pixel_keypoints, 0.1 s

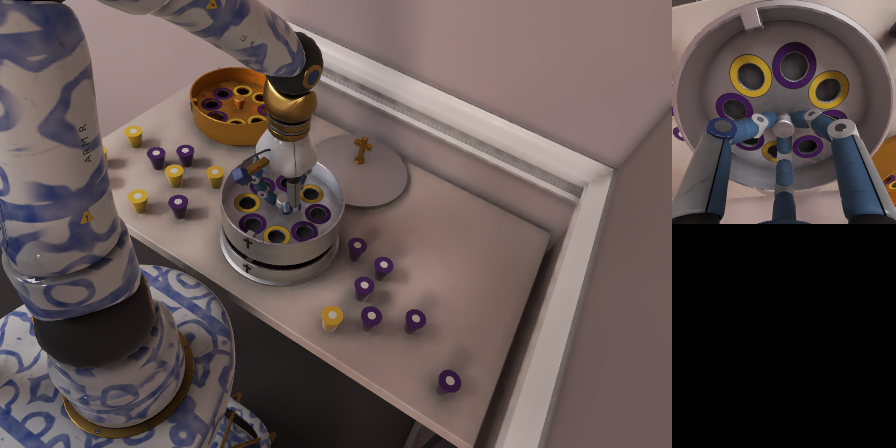R -86 -40 758, -13 63 77, -34 -76 56, 17, tips 0 -17 146, 15 9 146, -14 8 146. Base. Camera 664, 14 -63 -77

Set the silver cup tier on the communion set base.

R451383503448473508445458497t500519489i475484482m523486484 B500500500
